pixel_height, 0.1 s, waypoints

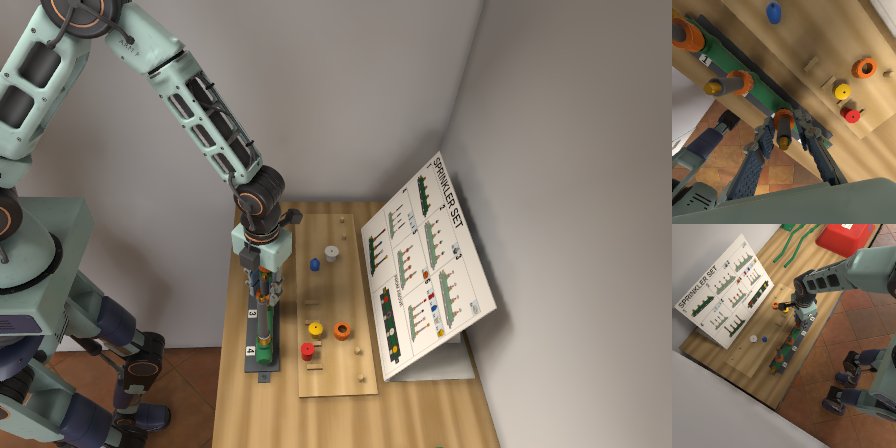R -86 819 581, 0 100 0, 88 0 -47, 35. Base. Camera 912, 6 72 69, 100 -8 0

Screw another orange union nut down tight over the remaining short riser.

R264290093500581500465 B500500500
